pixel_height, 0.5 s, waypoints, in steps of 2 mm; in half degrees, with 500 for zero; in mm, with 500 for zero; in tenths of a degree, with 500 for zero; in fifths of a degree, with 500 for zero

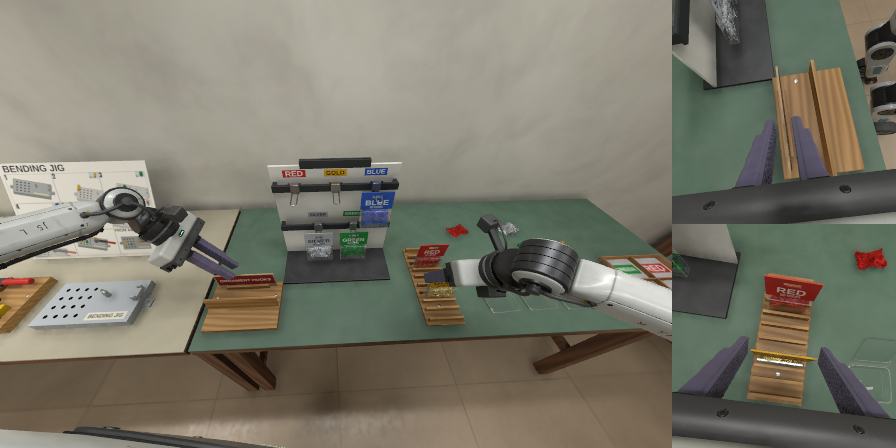R 282 488 306, -2 88 48, 100 0 5, 93. L -275 495 332, 52 86 2, 5 0 -100, 22. Base. Head 7 45. Camera 1358, 0 70 71, 100 0 0

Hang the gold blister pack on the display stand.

R445280427500500500500 L229269432 B500500500
